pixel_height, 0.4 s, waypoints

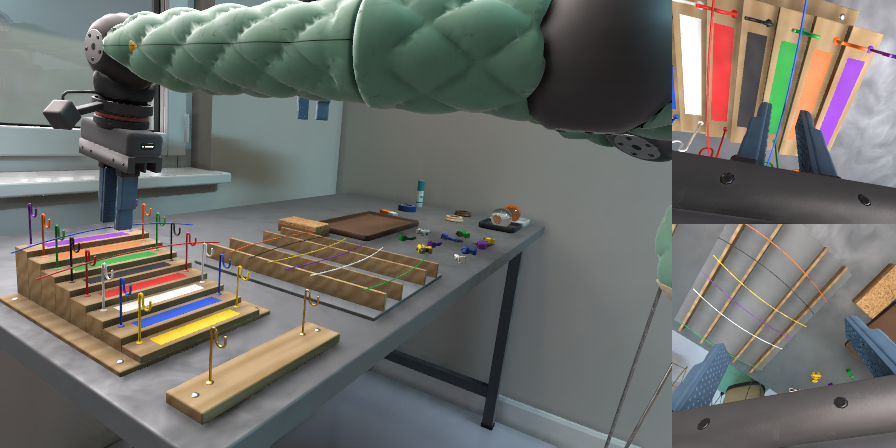R -46 -23 855, 0 100 0, -34 0 94, 110. L -281 139 597, -11 99 7, -82 -13 56, 24. Camera 254, 2 20 98, 100 -8 0

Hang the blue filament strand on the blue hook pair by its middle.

R311112277500500500500 L116225101502500504500
